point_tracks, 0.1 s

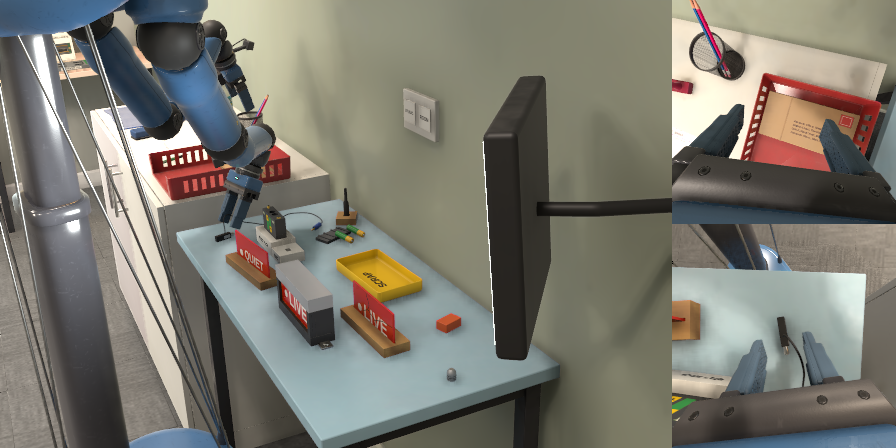R -268 -8 2093, -35 94 5, -62 -27 74, 46. L -273 -360 2378, 27 68 68, 50 51 -70, 94. Base. Camera 824, -5 -92 -38
0: (245.4, 175.2, 2.087)
1: (236.2, 223.2, 2.069)
2: (222.5, 216.3, 2.117)
10: (225.3, 64.2, 2.296)
11: (248.7, 106.1, 2.337)
12: (232.2, 90.3, 2.418)
base: (0.000, 0.000, 0.000)

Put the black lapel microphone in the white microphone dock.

0: (245.1, 178.2, 2.088)
1: (235.9, 226.2, 2.070)
2: (222.3, 219.2, 2.119)
10: (225.2, 64.1, 2.296)
11: (248.6, 106.0, 2.337)
12: (232.1, 90.2, 2.417)
